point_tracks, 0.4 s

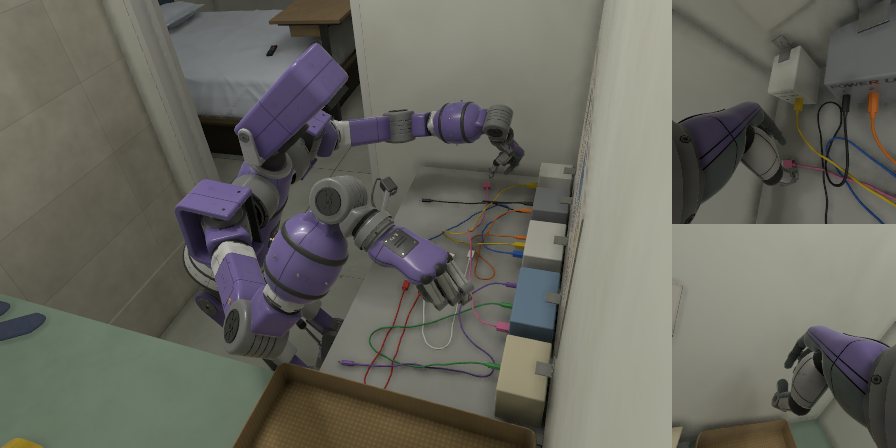R 167 112 737, 53 78 34, 48 6 -88, 10, tips 17 29 107, 18 65 108, 7 43 74, -10 41 66. L 492 -155 1543, -19 64 74, -90 18 -39, 26, tips 15 -17 124, 15 -72 125, 6 -44 74, -10 -40 66. Base. Camera 1015, -15 -77 -62
0: (411.8, 236.7, 0.697)
1: (444.8, 299.6, 0.750)
2: (459.0, 303.6, 0.724)
3: (0.017, 0.029, 0.107)
4: (0.018, 0.065, 0.108)
5: (0.007, 0.043, 0.074)
6: (-0.010, 0.041, 0.066)
10: (517.6, 140.8, 1.454)
11: (493.5, 172.5, 1.534)
12: (505.4, 170.3, 1.552)
13: (0.015, -0.017, 0.124)
14: (0.015, -0.072, 0.125)
15: (0.006, -0.044, 0.074)
16: (-0.010, -0.040, 0.066)
base: (0.000, 0.000, 0.000)

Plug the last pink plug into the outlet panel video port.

0: (411.9, 236.3, 0.697)
1: (444.8, 299.3, 0.750)
2: (459.1, 303.3, 0.724)
3: (0.017, 0.028, 0.106)
4: (0.017, 0.065, 0.108)
5: (0.007, 0.043, 0.075)
6: (-0.010, 0.041, 0.065)
10: (509.3, 146.0, 1.461)
11: (486.9, 169.5, 1.564)
12: (499.3, 167.7, 1.572)
13: (0.015, -0.021, 0.123)
14: (0.015, -0.070, 0.125)
15: (0.006, -0.044, 0.075)
16: (-0.010, -0.040, 0.067)
